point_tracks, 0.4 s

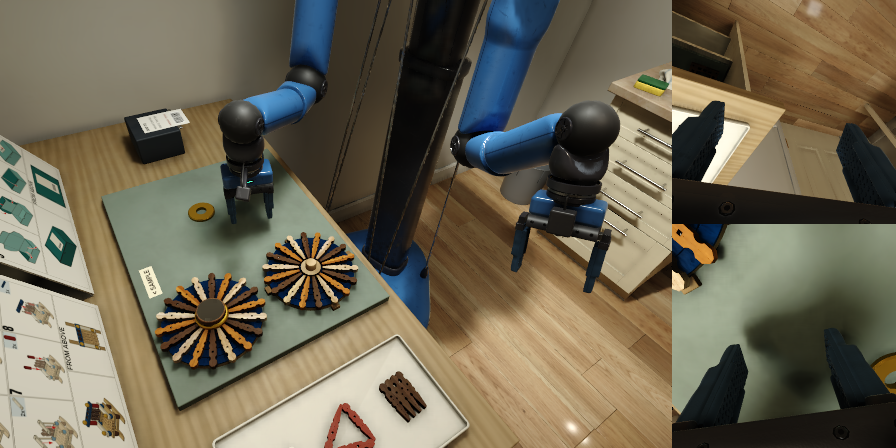R -182 -23 883, -7 70 71, -96 15 -25, 65. L 341 76 651, -2 93 38, 80 24 -55, 94. Base. Camera 693, 8 -69 -72
0: (245.3, 167.7, 0.797)
1: (269.8, 209.1, 0.893)
2: (229.9, 215.0, 0.873)
10: (568.4, 198.9, 0.606)
11: (592.1, 282.3, 0.620)
12: (513.3, 260.5, 0.682)
base: (0.000, 0.000, 0.000)

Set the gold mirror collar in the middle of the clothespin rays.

0: (202.9, 158.8, 0.813)
1: (232.7, 199.2, 0.913)
2: (189.5, 207.1, 0.886)
10: (568.5, 199.0, 0.605)
11: (592.2, 282.5, 0.620)
12: (513.4, 260.7, 0.682)
